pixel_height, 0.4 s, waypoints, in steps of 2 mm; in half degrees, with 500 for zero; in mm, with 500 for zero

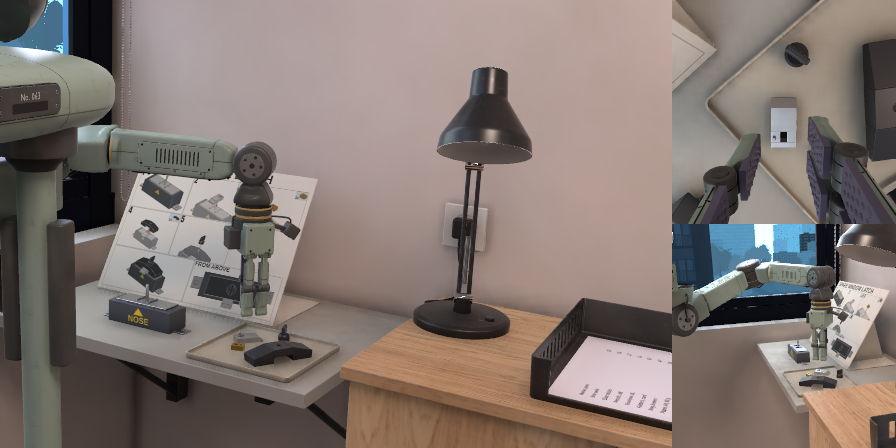R -123 471 1500, 0 100 0, 41 0 -91, 34. Camera 1347, 1 21 98, 100 -6 0

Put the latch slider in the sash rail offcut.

R247327414500500500500
